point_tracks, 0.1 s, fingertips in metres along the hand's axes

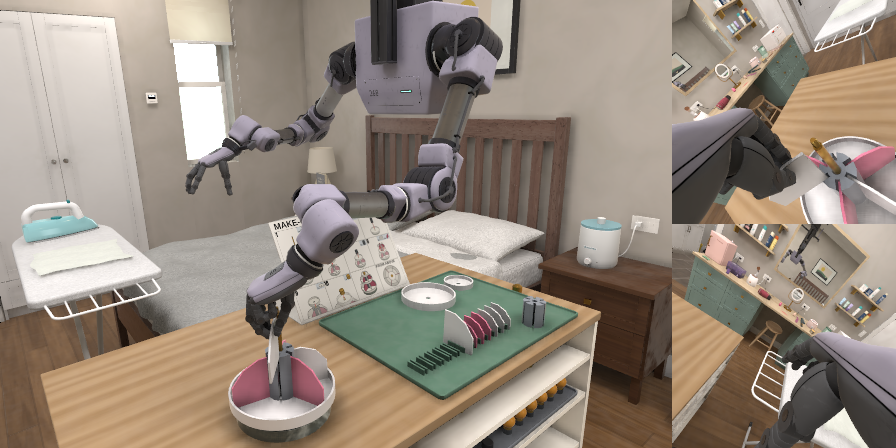R -378 -100 1394, -11 98 14, -83 -1 -55, 96, tips 15 -12 123, 26 105 124, 5 106 125, -16 106 122, -40 102 103. L -114 188 827, -1 96 29, 100 3 -4, 0, tips 14 -39 124, 21 -53 126, 5 -53 125, -12 -42 56, -28 -40 51. Base. Camera 603, -4 -96 -26
0: (212.7, 150.0, 1.377)
1: (228.4, 190.8, 1.426)
2: (190.7, 188.9, 1.362)
3 thumb: (0.015, -0.012, 0.123)
4 index: (0.026, 0.105, 0.124)
5 middle: (0.005, 0.106, 0.125)
6 ring: (-0.016, 0.106, 0.122)
7 little: (-0.040, 0.102, 0.103)
10: (269.4, 265.5, 0.793)
11: (276.8, 327.9, 0.827)
12: (265.7, 327.5, 0.828)
13 thumb: (0.014, -0.039, 0.124)
14 index: (0.021, -0.053, 0.126)
15 middle: (0.005, -0.053, 0.125)
16 ring: (-0.012, -0.042, 0.056)
17 little: (-0.028, -0.040, 0.051)
base: (0.000, 0.000, 0.000)

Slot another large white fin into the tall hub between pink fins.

0: (212.6, 149.9, 1.377)
1: (228.4, 190.8, 1.426)
2: (190.7, 188.9, 1.362)
10: (270.3, 272.9, 0.797)
11: (277.6, 334.7, 0.831)
12: (266.6, 334.3, 0.832)
13 thumb: (0.017, -0.055, 0.119)
14 index: (0.020, -0.044, 0.122)
15 middle: (0.005, -0.046, 0.122)
17 little: (-0.027, -0.039, 0.052)
